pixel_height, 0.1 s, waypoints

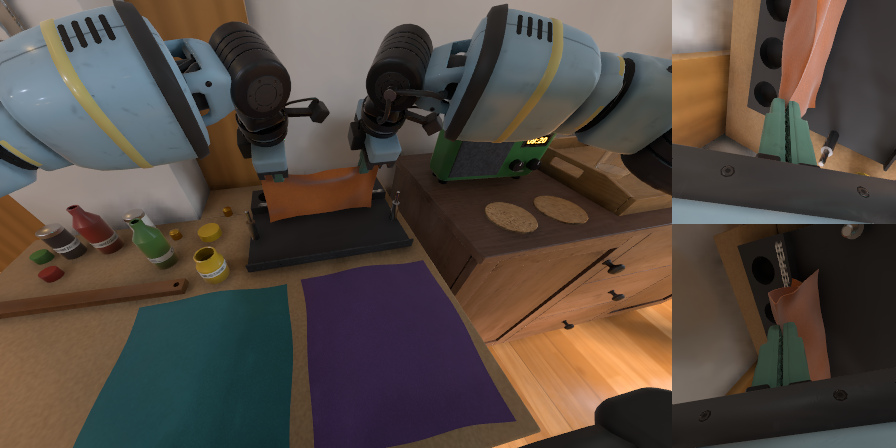R 59 233 432, -10 88 47, 18 47 -86, 2. L -116 232 396, -9 88 46, 17 47 -87, 2. Base. Head -11 43. Camera 366, 0 68 73, 100 0 0

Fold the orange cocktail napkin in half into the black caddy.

R365178113499500500498 L279187115500500500498 B500500500
